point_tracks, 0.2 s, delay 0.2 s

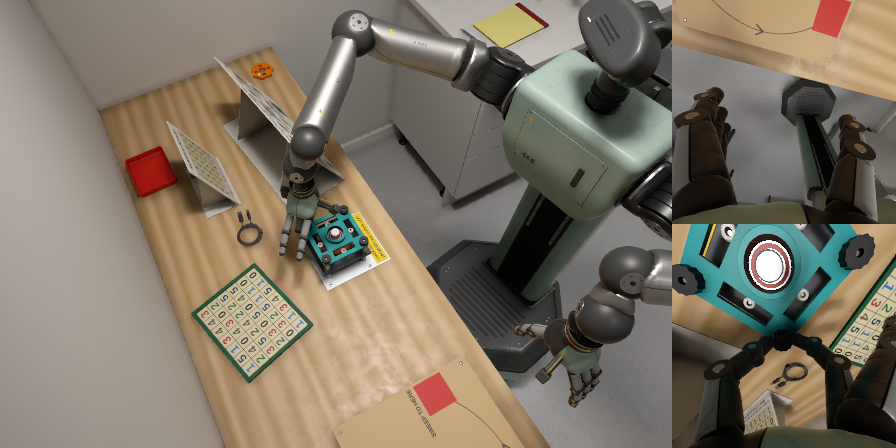R -75 2 1287, 2 56 83, -35 78 -52, 20, tips 0 -22 144, 23 103 128, 0 16 147, -23 103 128. L 402 256 930, 4 51 86, -60 -67 43, 126, tips 0 76 145, 23 -74 147, 0 -74 147, -23 -74 147. Base. Camera 1222, -4 -51 -86
0: (302.5, 195.8, 1.187)
1: (308.9, 217.8, 1.297)
2: (303.0, 229.9, 1.276)
3: (0.000, -0.022, 0.144)
4: (0.023, 0.103, 0.128)
5: (0.000, 0.016, 0.147)
6: (-0.023, 0.103, 0.128)
10: (573.9, 340.0, 0.827)
11: (520.0, 330.0, 0.961)
12: (581.6, 391.7, 0.899)
13: (0.000, 0.076, 0.145)
14: (0.023, -0.074, 0.147)
15: (0.000, -0.074, 0.147)
16: (-0.023, -0.074, 0.147)
base: (0.000, 0.000, 0.000)

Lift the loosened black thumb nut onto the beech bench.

0: (301.1, 196.1, 1.186)
1: (304.6, 220.5, 1.292)
2: (309.4, 227.1, 1.279)
3: (0.000, -0.017, 0.142)
5: (0.000, 0.009, 0.145)
10: (574.3, 340.3, 0.827)
11: (520.3, 330.2, 0.961)
12: (581.9, 391.9, 0.899)
